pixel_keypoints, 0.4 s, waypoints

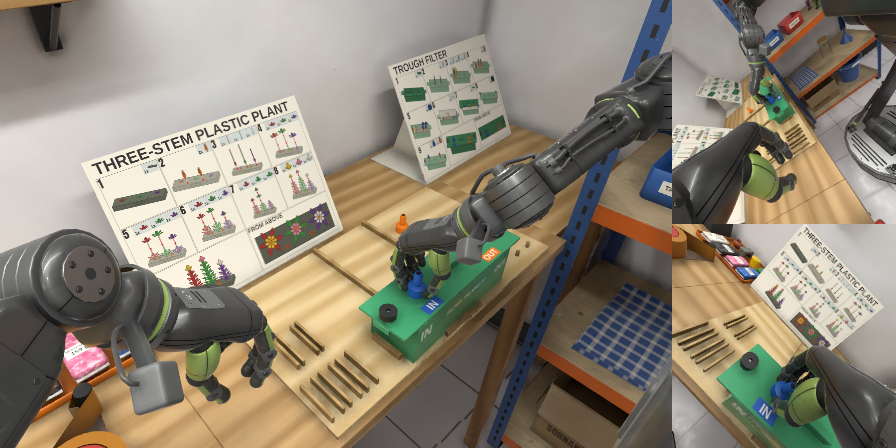R 126 96 711, 0 80 59, -83 -33 45, 20, tips 17 30 124, 21 65 126, 4 64 125, -13 58 121, -27 60 109. L -102 162 474, 1 80 59, -73 41 -54, 20, tips 15 -30 124, 24 -64 126, 6 -65 126, -10 -40 66, -21 -39 60. Base. Camera 614, 0 -80 -60

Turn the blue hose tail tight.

R588498500581599500577582503t499515495i499487496m500495499r500501500l500501500 L383610501386748503415718498t500500500i500501500m500500500r500500500l500500500 B500500500
